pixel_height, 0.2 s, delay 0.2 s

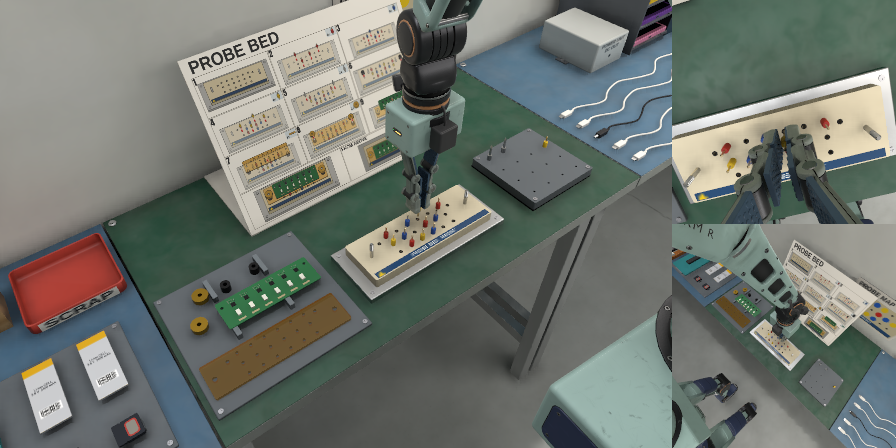R 101 614 634, 0 100 0, 83 0 56, 6. Base. Camera 690, -4 72 69, 100 5 0

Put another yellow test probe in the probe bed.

R416201067500500500494 B500500500
